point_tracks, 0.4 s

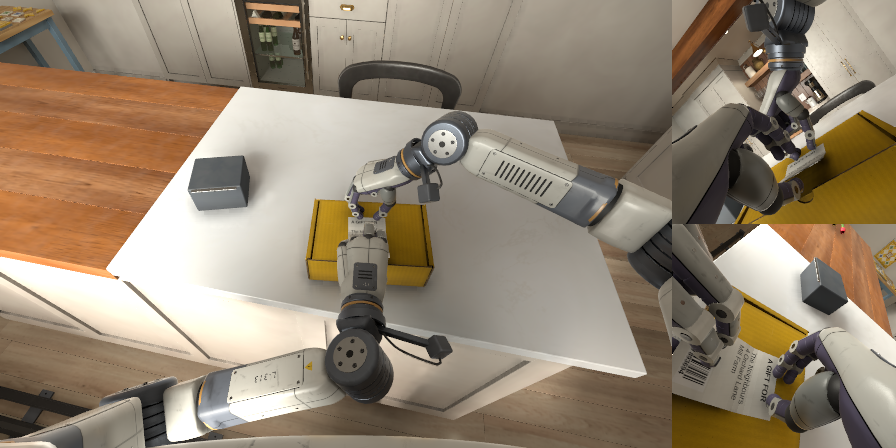R 69 -22 652, -1 61 79, -97 -20 15, 19, tips 17 32 123, 23 65 125, 7 66 125, -10 40 66, -22 39 60. L 63 46 571, 7 -14 99, -5 99 15, 27, tips 15 -23 124, 23 -66 125, 6 -66 125, -10 -41 64, -22 -40 58. Base. Head 0 52. Camera 593, 0 -62 -79
0: (375.0, 168.0, 0.557)
1: (378.2, 213.9, 0.649)
2: (359.4, 210.2, 0.654)
3: (0.017, 0.032, 0.123)
4: (0.023, 0.065, 0.125)
5: (0.007, 0.066, 0.125)
6: (-0.010, 0.040, 0.066)
7: (-0.022, 0.039, 0.060)
10: (374.0, 267.2, 0.453)
11: (369.5, 261.3, 0.575)
12: (371.3, 235.4, 0.568)
13: (0.015, -0.023, 0.124)
14: (0.023, -0.066, 0.125)
15: (0.006, -0.066, 0.125)
16: (-0.010, -0.041, 0.064)
17: (-0.022, -0.040, 0.058)
base: (0.000, 0.000, 0.000)
head: (-0.001, 0.908)

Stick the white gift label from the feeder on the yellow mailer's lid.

0: (375.8, 169.8, 0.561)
1: (377.3, 214.8, 0.654)
2: (361.8, 211.7, 0.659)
3: (0.015, 0.035, 0.123)
4: (0.023, 0.062, 0.124)
5: (0.006, 0.063, 0.124)
6: (-0.010, 0.040, 0.061)
7: (-0.020, 0.039, 0.056)
10: (374.1, 278.2, 0.441)
11: (369.5, 269.4, 0.563)
12: (371.2, 244.4, 0.557)
13: (0.015, -0.026, 0.124)
15: (0.006, -0.067, 0.125)
16: (-0.010, -0.041, 0.066)
17: (-0.021, -0.040, 0.059)
